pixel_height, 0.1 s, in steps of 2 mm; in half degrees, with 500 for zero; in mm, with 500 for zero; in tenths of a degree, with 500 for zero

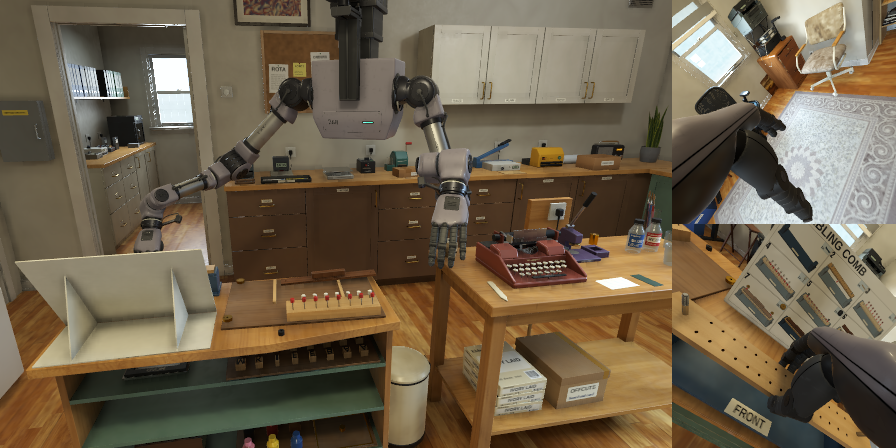R -591 538 1211, -3 100 -1, 18 -1 -98, 38, tips 15 20 124, 23 73 125, 5 73 126, -12 43 56, -28 40 51. L 243 353 890, 0 100 0, 34 0 94, 96, tips 15 12 123, 26 -105 124, 5 -106 125, -16 -106 122, -40 -102 103. Base. Camera 1478, 0 30 95, 100 1 0

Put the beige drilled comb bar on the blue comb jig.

R155271468500500500485t503529491i499485496m500485495r500500500l500500500 L438252563 B500500500
